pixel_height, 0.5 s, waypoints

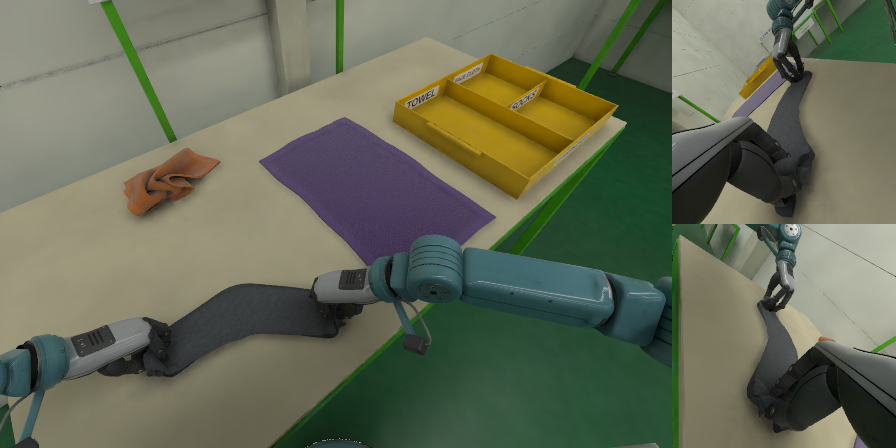R -11 535 228, -18 98 4, -96 -18 22, 8, tips 14 27 125, 21 48 125, 4 52 126. L -286 536 154, 9 99 9, -71 13 -70, 5, tips 15 -32 125, 22 -51 126, 5 -53 126. Base. Head -5 52. Camera 554, 0 79 62, 100 0 0

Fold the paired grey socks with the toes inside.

R327311014500500502492t501513497i499496498m500494498 L159354014501500498495t501482495i498510496m500508497 B500500500 E501500
